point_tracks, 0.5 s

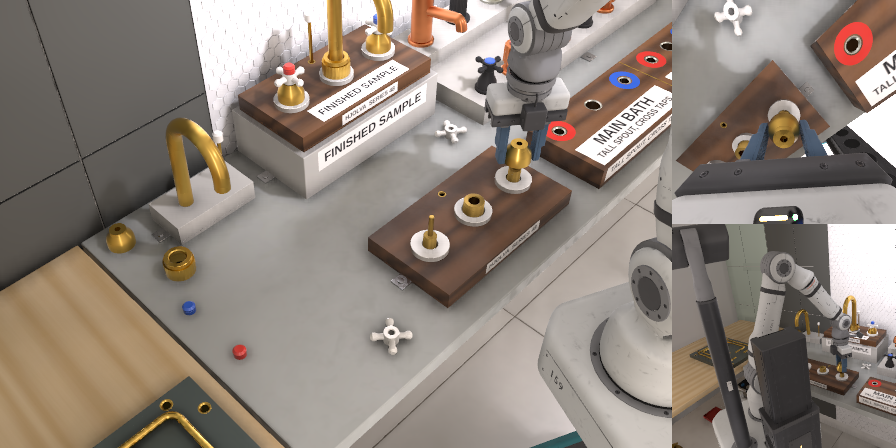R 282 -111 1222, 3 71 71, 99 -10 6, 44. Base. Camera 894, -3 -70 -71
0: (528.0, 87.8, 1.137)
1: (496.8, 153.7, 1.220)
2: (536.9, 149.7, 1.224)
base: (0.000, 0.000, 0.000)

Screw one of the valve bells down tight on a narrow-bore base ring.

0: (524.6, 107.3, 1.162)
1: (497.3, 170.3, 1.245)
2: (530.5, 166.9, 1.248)
